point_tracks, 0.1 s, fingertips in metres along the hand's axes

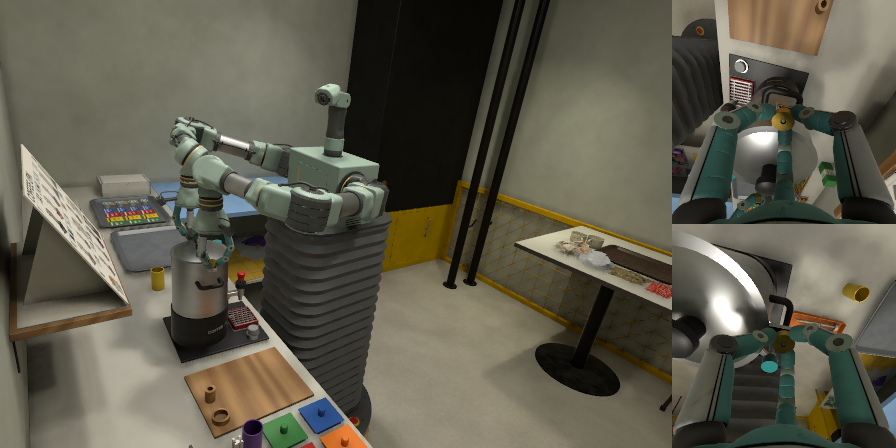R -438 26 1241, -14 92 36, -27 -39 88, 20, tips 0 -18 146, 17 6 146, -12 13 145. L -329 99 1088, -9 94 33, -23 31 -92, 21, tips 0 17 145, 16 -10 146, -17 -8 146. Base. Camera 1573, 12 -93 -35
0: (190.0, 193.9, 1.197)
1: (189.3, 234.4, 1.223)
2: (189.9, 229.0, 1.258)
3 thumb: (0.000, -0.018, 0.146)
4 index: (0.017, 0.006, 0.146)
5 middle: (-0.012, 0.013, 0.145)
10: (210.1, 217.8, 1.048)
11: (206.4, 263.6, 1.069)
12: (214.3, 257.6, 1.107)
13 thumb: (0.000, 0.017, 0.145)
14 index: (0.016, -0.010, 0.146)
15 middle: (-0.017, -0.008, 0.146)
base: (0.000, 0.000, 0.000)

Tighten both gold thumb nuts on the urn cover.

0: (189.4, 193.7, 1.195)
1: (186.6, 232.8, 1.229)
2: (192.3, 230.1, 1.251)
3 thumb: (0.000, -0.005, 0.139)
4 index: (-0.004, 0.003, 0.135)
5 middle: (0.000, -0.006, 0.135)
10: (211.3, 217.6, 1.049)
11: (206.0, 261.4, 1.079)
12: (215.3, 259.6, 1.095)
13 thumb: (0.000, 0.005, 0.139)
14 index: (-0.001, 0.002, 0.136)
15 middle: (0.004, 0.001, 0.134)
